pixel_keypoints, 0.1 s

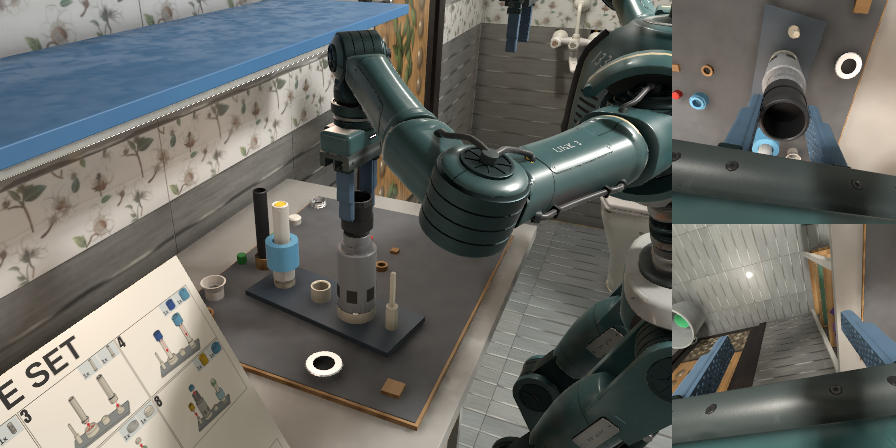R 375 -379 1247, 1 89 46, -45 41 -79, 110. L 30 -27 860, 2 89 45, -58 38 -72, 43. Base. Camera 1427, -1 -89 -46

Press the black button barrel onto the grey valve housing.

R687138500 L520352502510482506530463498 B500500500
